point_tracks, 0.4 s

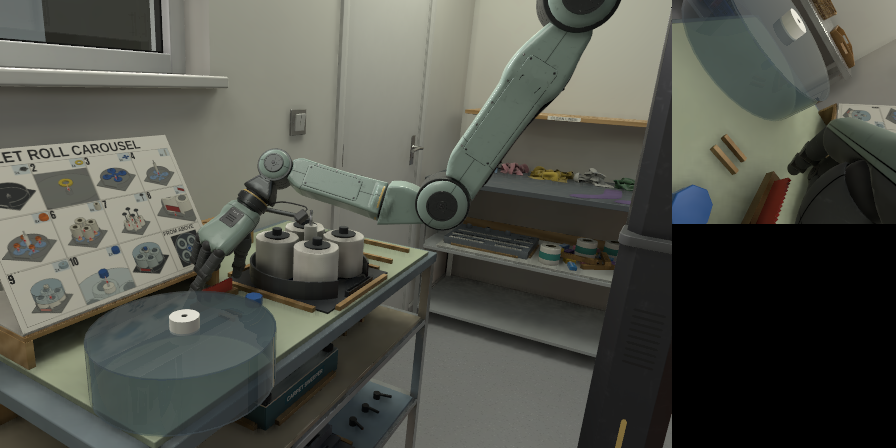R -245 117 1052, -33 84 42, -51 22 -83, 77, tips 19 -9 148, 20 121 150, 8 52 89, -13 48 80. Base. Camera 1342, 5 -96 -27
0: (229.4, 231.0, 1.001)
1: (231.1, 273.0, 1.092)
2: (197.6, 287.7, 1.012)
3: (0.019, -0.009, 0.148)
4: (0.020, 0.121, 0.150)
5: (0.008, 0.052, 0.089)
6: (-0.013, 0.048, 0.080)
base: (0.000, 0.000, 0.000)

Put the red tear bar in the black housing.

0: (229.6, 236.9, 1.005)
1: (231.1, 278.2, 1.096)
2: (197.7, 293.3, 1.016)
3: (0.019, -0.010, 0.149)
4: (0.020, 0.120, 0.150)
5: (0.008, 0.052, 0.088)
